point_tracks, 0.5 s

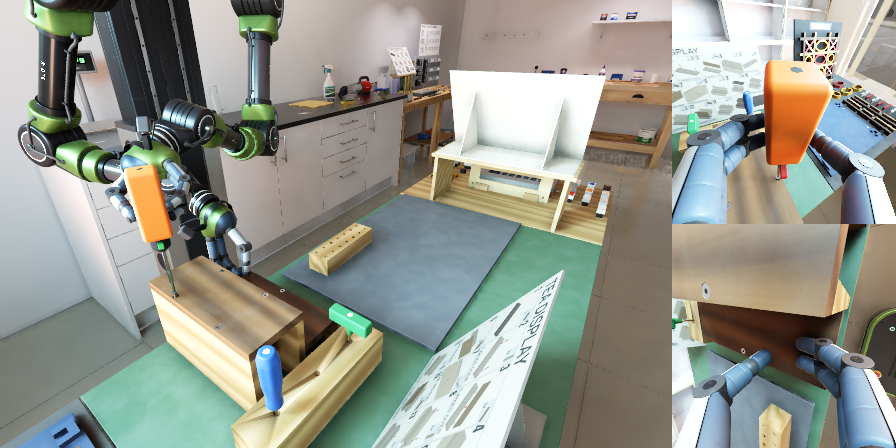R -207 100 752, 39 92 6, -75 28 59, 26, tips 0 -22 145, 12 22 147, -12 21 146. L -276 -21 533, 33 74 -59, -93 17 -31, 35, tips 0 28 145, 12 -24 144, -12 -24 144. Base. Camera 534, -1 -89 -46
0: (215.1, 217.9, 0.745)
1: (244.6, 267.4, 0.739)
2: (231.8, 271.7, 0.766)
3: (0.000, -0.022, 0.145)
4: (0.012, 0.022, 0.147)
5: (-0.012, 0.021, 0.146)
10: (150.3, 159.1, 0.603)
11: (132.1, 212.3, 0.524)
12: (172.0, 206.4, 0.541)
13: (0.000, 0.028, 0.145)
14: (0.012, -0.024, 0.144)
15: (-0.012, -0.024, 0.144)
base: (0.000, 0.000, 0.000)

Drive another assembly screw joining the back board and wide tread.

0: (214.8, 221.1, 0.747)
1: (246.0, 270.0, 0.736)
2: (228.7, 275.5, 0.773)
3: (0.000, -0.022, 0.146)
4: (0.012, 0.021, 0.147)
5: (-0.012, 0.053, 0.150)
10: (153.1, 163.5, 0.607)
11: (139.6, 217.2, 0.532)
12: (167.8, 213.0, 0.543)
13: (0.000, -0.015, 0.120)
14: (0.012, 0.007, 0.132)
15: (-0.012, 0.007, 0.132)
